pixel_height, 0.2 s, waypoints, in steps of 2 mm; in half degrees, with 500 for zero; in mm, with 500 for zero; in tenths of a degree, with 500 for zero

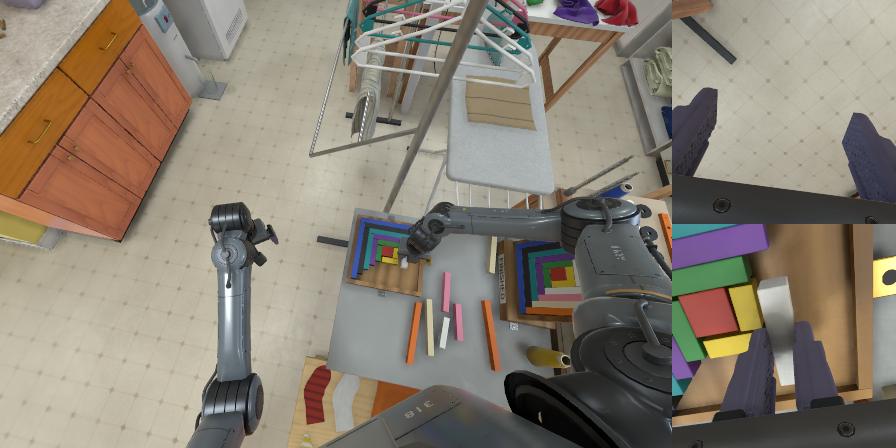R 251 902 229, 0 100 0, 98 0 -20, 18. L -229 735 216, 0 100 0, -91 0 -41, 94. Base. Camera 1864, 0 93 36, 100 0 0

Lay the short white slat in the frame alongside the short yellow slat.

R404252479501499500482 L257245564500500500500 B500500500
